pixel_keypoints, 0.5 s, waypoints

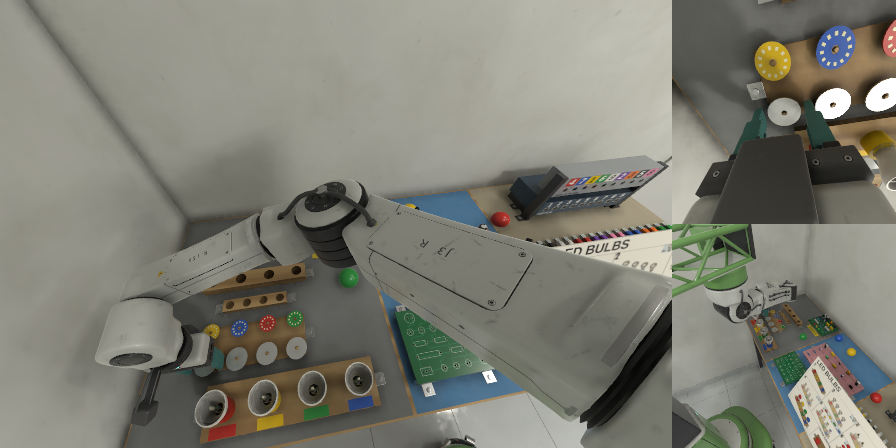R -285 301 517, 0 64 77, 99 -12 10, 55. Base. Camera 617, 0 -64 -77

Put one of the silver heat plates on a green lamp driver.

R338686493351710495383702493
